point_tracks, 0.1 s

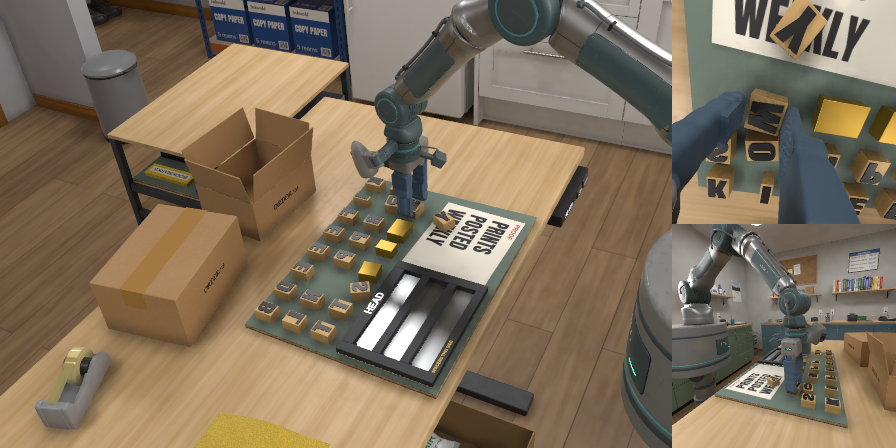R 146 -34 1547, 10 78 62, -59 55 -59, 40. Base. Camera 982, -10 -78 -62
0: (403.0, 158.6, 1.472)
1: (413.1, 199.1, 1.564)
2: (397.7, 214.6, 1.529)
base: (0.000, 0.000, 0.000)

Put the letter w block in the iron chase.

0: (403.5, 161.9, 1.476)
1: (413.4, 202.0, 1.569)
2: (398.0, 217.6, 1.534)
